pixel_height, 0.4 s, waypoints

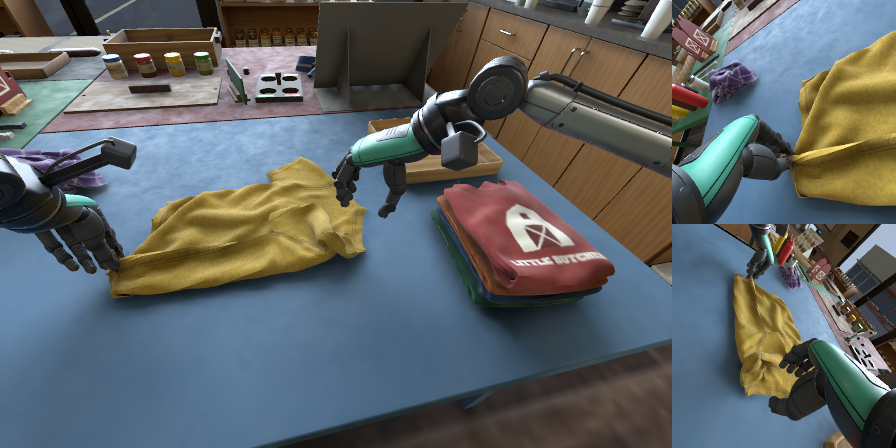R 53 288 332, -6 100 3, -92 -7 38, 46, tips 15 17 125, 21 77 126, 4 77 125, -12 78 121, -28 80 109. L -326 347 262, 10 98 -14, 56 -18 -81, 0, tips 15 -40 125, 23 -51 126, 3 -50 125, -13 -47 122, -28 -48 110. Base. Head -6 30. Camera 378, 2 71 71, 100 -3 0

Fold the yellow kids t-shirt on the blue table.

R344194087500530500501t500499500i500501500m500500500r500500500l500500500 L111258031500500500501t502481493i497513495m501505497r500500500l500499500 B500500500
